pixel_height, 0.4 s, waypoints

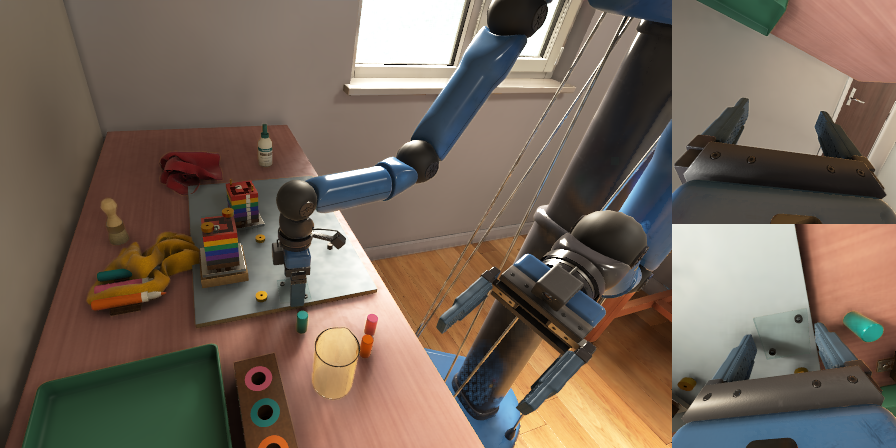R -37 597 582, 0 100 0, 24 0 -97, 83. L 187 319 228, -76 31 -57, 63 13 -77, 94. Base. Camera 626, 6 59 81, 100 -9 0

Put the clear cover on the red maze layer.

R293286026500499500460 L486357307 B500500500
